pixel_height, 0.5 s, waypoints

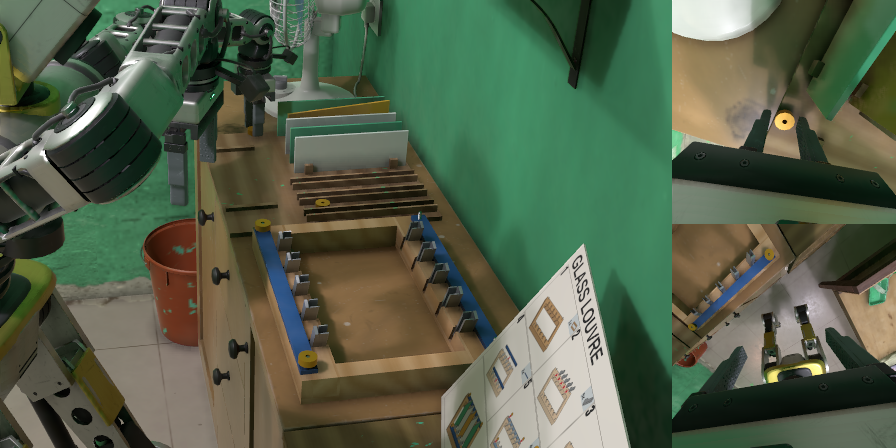R -147 615 1183, 0 100 0, -18 0 -98, 110. L -122 911 1973, 0 100 0, 41 0 -91, 36. Base. Camera 941, 2 50 87, 100 -5 0

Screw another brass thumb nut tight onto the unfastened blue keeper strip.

R194172326500500500500 L253126027501501500464 B499500500
